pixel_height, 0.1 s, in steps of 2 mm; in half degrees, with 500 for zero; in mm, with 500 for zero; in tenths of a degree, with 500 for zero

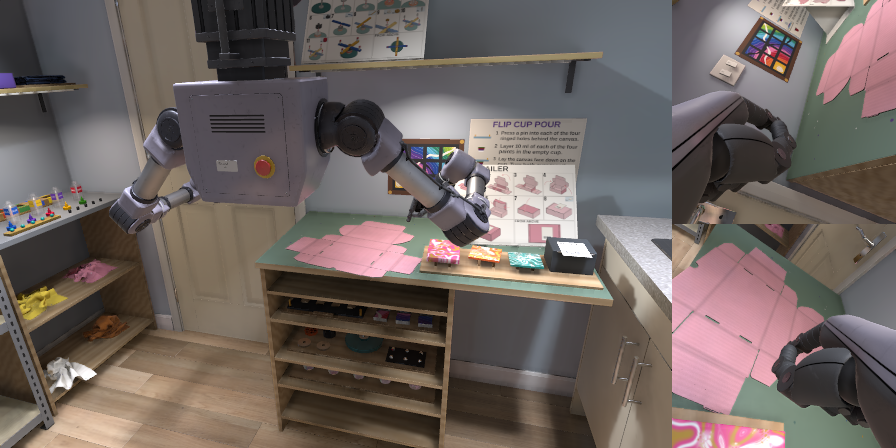R 279 485 1279, 6 100 2, -79 3 61, 0, tips 33 78 96, 26 105 125, 5 44 75, -11 40 66, -27 37 61. L -334 478 1508, 22 84 49, -91 36 -21, 0, tips 33 -78 95, 26 -105 125, 5 -44 74, -11 -40 66, -27 -37 60. Base. Camera 1448, -1 36 93, 100 4 0

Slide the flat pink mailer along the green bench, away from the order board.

R424225469498501492500t500500500i500499500m500500500r500500500l500500501 L266207476487502514500t500500501i500501500m500500500r500500499l499500500 B500500500
